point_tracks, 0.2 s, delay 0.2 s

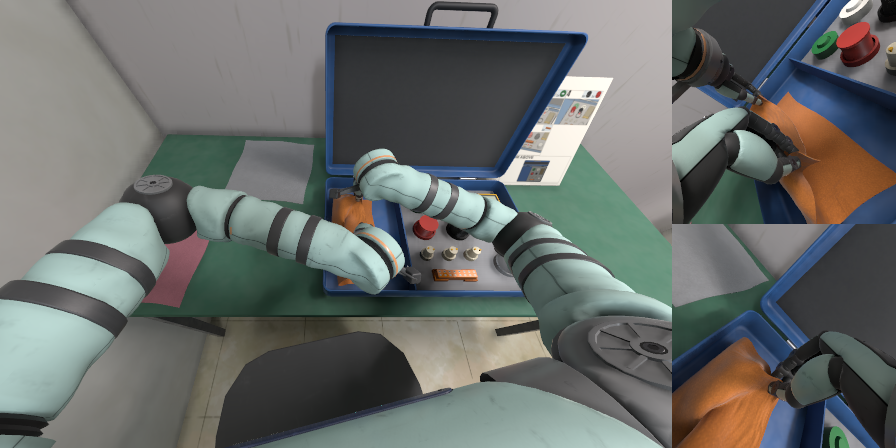R 58 -74 597, -3 53 85, 1 -85 53, 0, tips 13 33 103, 17 44 105, 4 43 104. L 59 61 512, -4 53 85, -6 85 -53, 0, tips 14 -34 103, 19 -45 105, 4 -43 103. Base. Head -12 49. Camera 1324, 3 -53 -85
0: (363.1, 160.7, 0.495)
1: (357.0, 198.3, 0.592)
2: (356.7, 192.4, 0.602)
3: (0.013, 0.033, 0.103)
4: (0.017, 0.044, 0.105)
5: (0.004, 0.043, 0.104)
10: (369.6, 221.7, 0.410)
11: (360.9, 253.8, 0.506)
12: (360.8, 245.8, 0.517)
13: (0.014, -0.034, 0.103)
14: (0.019, -0.045, 0.105)
15: (0.004, -0.043, 0.103)
base: (0.000, 0.000, 0.000)
head: (-0.202, 0.851)

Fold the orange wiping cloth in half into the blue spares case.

0: (369.1, 165.8, 0.506)
1: (362.3, 201.9, 0.602)
2: (361.9, 196.1, 0.613)
3: (0.014, 0.046, 0.098)
4: (0.017, 0.035, 0.101)
5: (0.004, 0.041, 0.103)
10: (376.7, 226.1, 0.420)
11: (366.9, 256.7, 0.517)
12: (366.8, 248.8, 0.527)
13: (0.015, -0.045, 0.099)
14: (0.017, -0.036, 0.101)
15: (0.004, -0.042, 0.102)
